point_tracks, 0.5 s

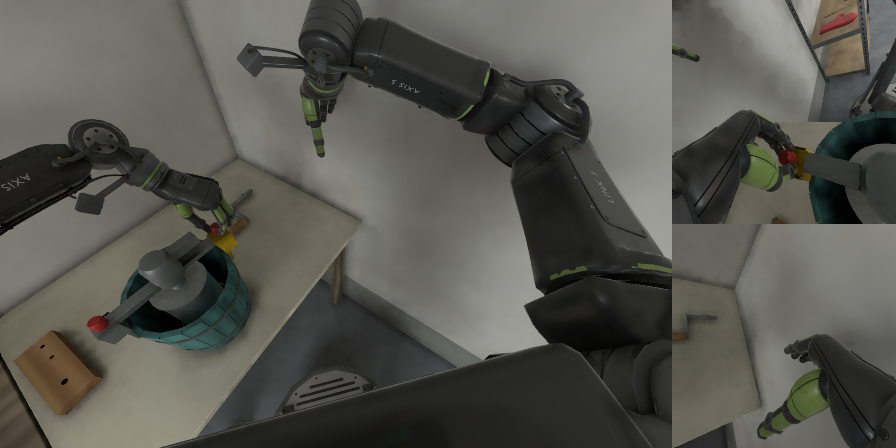R -42 -187 505, 1 61 79, -22 -77 60, 96, tips 15 -12 123, 21 106 124, 4 106 125, -13 107 122, -28 104 102. L -262 7 523, 0 63 78, -100 6 -5, 14, tips 15 -32 124, 24 -60 125, 6 -62 125, -10 -40 62, -21 -40 55. Base. Camera 1433, 0 -61 -79
0: (309.6, 69.4, 0.410)
1: (319.7, 149.8, 0.470)
2: (310.4, 119.1, 0.540)
3: (0.015, -0.012, 0.123)
4: (0.021, 0.106, 0.124)
5: (0.004, 0.106, 0.125)
6: (-0.013, 0.107, 0.122)
7: (-0.028, 0.104, 0.102)
10: (187.5, 184.4, 0.429)
11: (205.7, 226.5, 0.522)
12: (221.7, 225.6, 0.524)
13: (0.015, -0.032, 0.124)
14: (0.024, -0.060, 0.125)
15: (0.006, -0.062, 0.125)
16: (-0.010, -0.040, 0.062)
17: (-0.021, -0.040, 0.055)
base: (0.000, 0.000, 0.000)

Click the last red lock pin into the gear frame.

0: (309.7, 69.3, 0.410)
1: (319.7, 149.8, 0.470)
2: (310.5, 119.1, 0.540)
10: (189.8, 188.0, 0.436)
11: (210.7, 228.8, 0.529)
12: (220.0, 228.3, 0.530)
13: (0.017, -0.049, 0.119)
14: (0.022, -0.053, 0.123)
15: (0.006, -0.053, 0.122)
16: (-0.010, -0.040, 0.058)
17: (-0.021, -0.040, 0.052)
